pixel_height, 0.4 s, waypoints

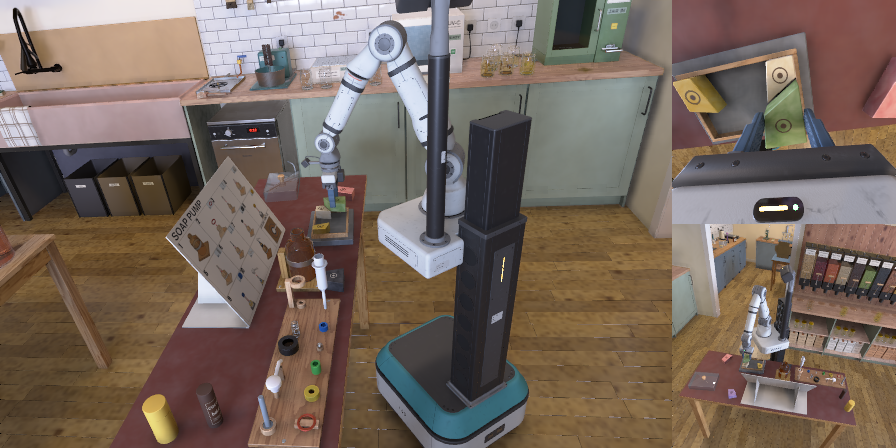R -77 761 1440, 1 100 0, 16 0 99, 51. Base. Camera 850, -5 51 86, 100 9 0

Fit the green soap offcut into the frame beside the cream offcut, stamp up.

R333201079500500500495 B500500500
